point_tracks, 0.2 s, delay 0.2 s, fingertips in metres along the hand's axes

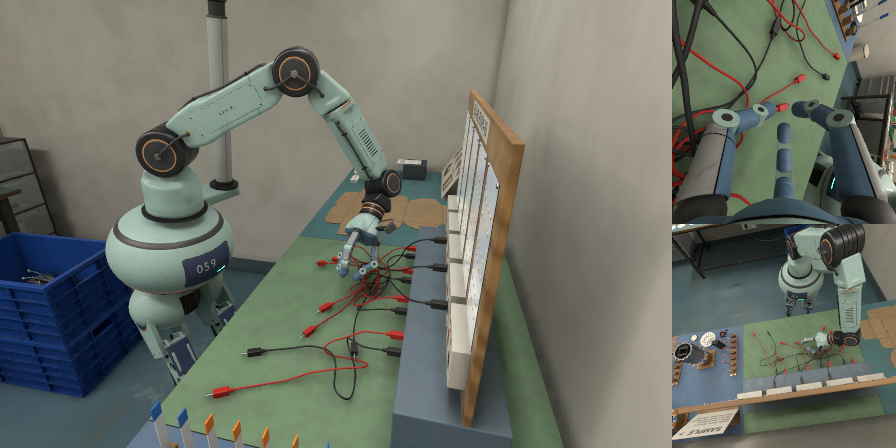R 30 114 904, -37 86 -35, -92 -40 -2, 22, tips 0 -19 147, 16 9 147, -16 9 147. Base. Camera 556, -1 -92 -40
0: (364.9, 227.2, 0.946)
1: (355.6, 274.3, 0.905)
2: (339.6, 267.3, 0.904)
3 thumb: (0.000, -0.019, 0.147)
4 index: (0.016, 0.009, 0.147)
5 middle: (-0.016, 0.009, 0.147)
base: (0.000, 0.000, 0.000)

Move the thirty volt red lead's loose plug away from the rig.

0: (372.2, 236.1, 0.945)
1: (354.3, 281.7, 0.917)
2: (339.5, 272.6, 0.925)
4 index: (0.017, 0.010, 0.147)
5 middle: (-0.016, 0.010, 0.147)
